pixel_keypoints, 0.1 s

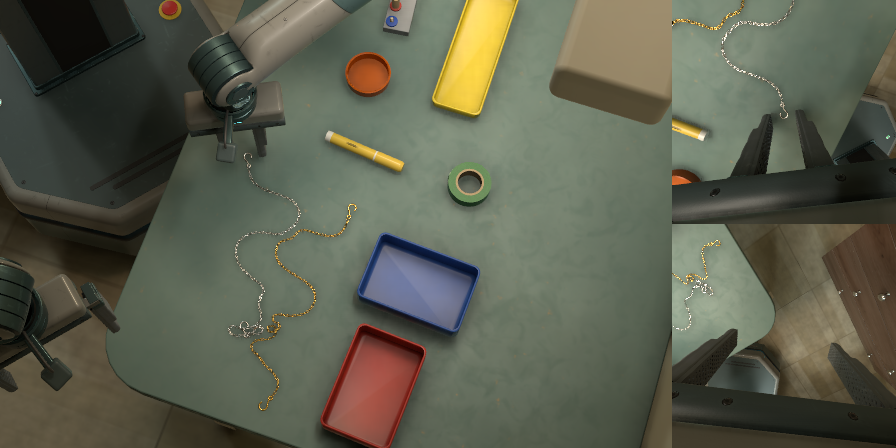R -333 153 1350, 3 31 95, -86 50 -14, 128. L -131 -110 1629, 3 31 95, -99 13 -1, 33. Camera 1537, -3 -31 -95

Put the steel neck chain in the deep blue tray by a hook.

R197655500279641500170735500 L402341505
